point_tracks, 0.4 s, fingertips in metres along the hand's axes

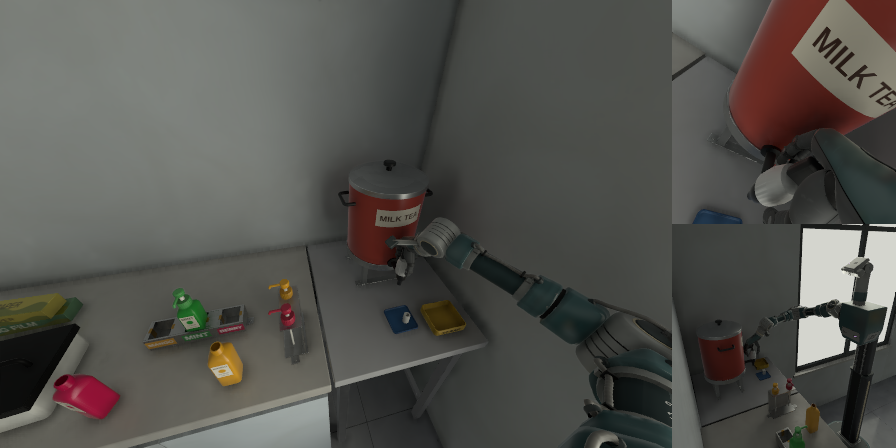R 215 130 723, 0 81 58, -5 -58 81, 50, tips 14 14 124, 24 79 126, 6 80 125, -10 40 66, -22 39 60. Base. Camera 725, 0 -81 -58
0: (410.4, 234.2, 0.653)
1: (406.5, 272.4, 0.695)
2: (400.0, 256.2, 0.752)
3 thumb: (0.014, 0.014, 0.124)
4 index: (0.024, 0.079, 0.126)
5 middle: (0.006, 0.080, 0.125)
6 ring: (-0.010, 0.040, 0.066)
7 little: (-0.022, 0.039, 0.060)
base: (0.000, 0.000, 0.000)

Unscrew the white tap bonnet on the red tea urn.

0: (410.2, 233.9, 0.654)
1: (398.1, 269.0, 0.706)
2: (408.0, 258.6, 0.742)
3 thumb: (0.015, 0.019, 0.124)
4 index: (0.024, 0.074, 0.126)
5 middle: (0.006, 0.075, 0.125)
6 ring: (-0.010, 0.040, 0.065)
7 little: (-0.021, 0.039, 0.060)
